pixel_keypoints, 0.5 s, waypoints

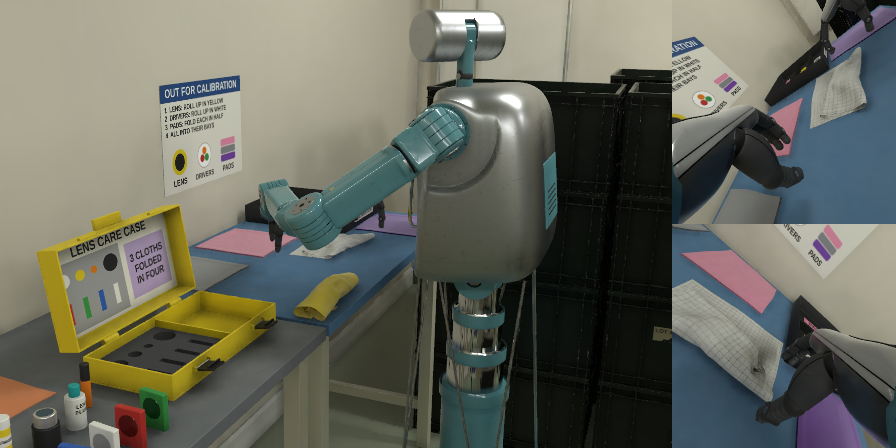R 92 -11 2281, -5 96 29, -81 -21 55, 80, tips 15 -1 124, 21 94 125, 4 95 125. L -154 46 2041, -4 87 50, 14 50 -86, 40, tips 15 -19 124, 21 -74 125, 4 -74 125. Base. Camera 1462, 1 -97 -26

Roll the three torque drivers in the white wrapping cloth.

R533437502543501503519493500t500508500i500491500m500490500 Lt500500500i500500500m500500500 B500500500
